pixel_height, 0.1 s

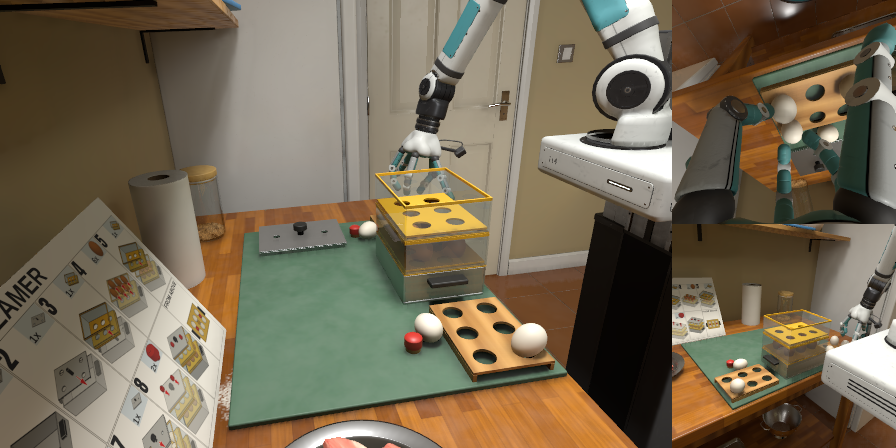R 180 358 1088, -24 97 -8, -84 -25 -47, 48, tips 0 -32 147, 110 -35 132, 19 26 147, -19 26 147, -111 -36 131. Base. Camera 459, -2 38 92, 100 4 0

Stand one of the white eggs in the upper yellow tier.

R409190095500500500501t500499500i503499497m500500500r500500500l498500498 B500500500
